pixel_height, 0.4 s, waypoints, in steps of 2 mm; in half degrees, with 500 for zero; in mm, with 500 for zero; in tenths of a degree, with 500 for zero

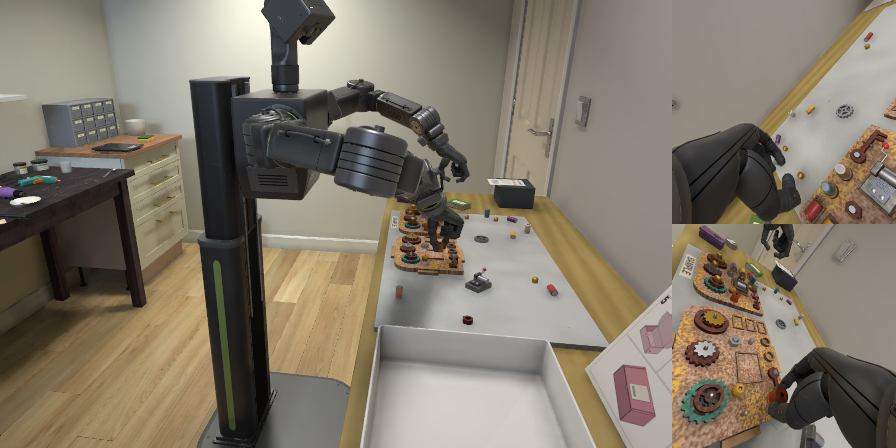R 242 420 993, 1 100 0, 82 -1 58, 6, tips 13 26 104, 14 51 106, 6 38 53, -8 34 48, -18 35 43. L 348 365 1344, 0 100 -1, -95 0 32, 6, tips 15 -26 90, 15 -53 91, 5 -36 62, -9 -34 55, -19 -34 49. Base. Camera 1314, 0 35 94, 100 0 0

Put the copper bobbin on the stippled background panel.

R428252438500494501494t502512497i501488496m500500500r500500500l501499500 L452182474500500500499t500500500i501501500m500500500r500500499l501500499 B500500500
